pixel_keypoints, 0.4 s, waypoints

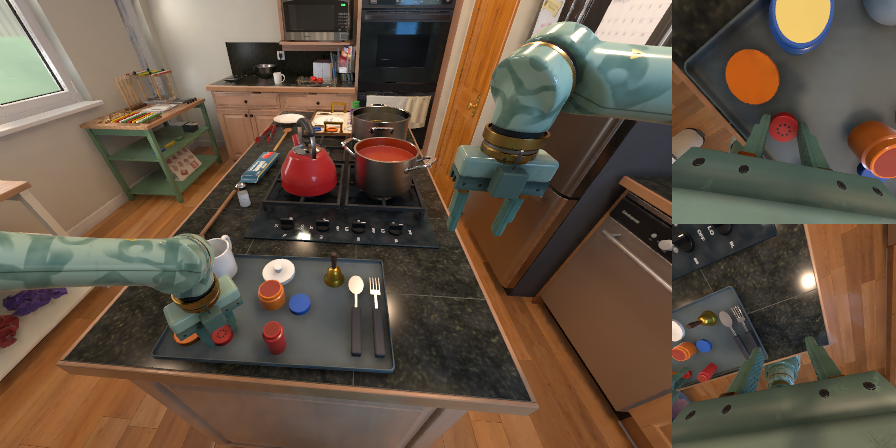R 225 0 403, 1 78 63, 98 11 -15, 58. L -231 219 501, 0 78 63, 75 -41 52, 37. Base. Head -10 39. Camera 502, 0 -78 -63

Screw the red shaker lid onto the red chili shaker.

R668393500 L361597470388647456378658494 B500500500
